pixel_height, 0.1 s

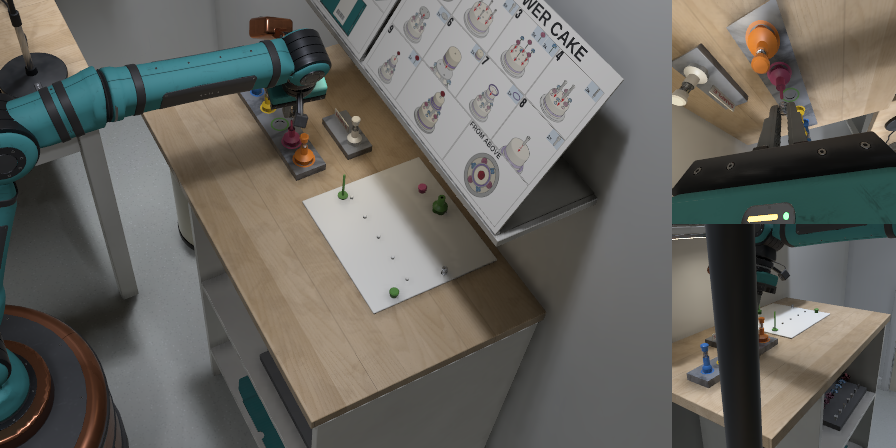R -35 1304 1292, -11 94 33, -95 0 -32, 10. Camera 1415, 3 79 61, 100 -4 0

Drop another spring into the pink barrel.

R290111105500500500490
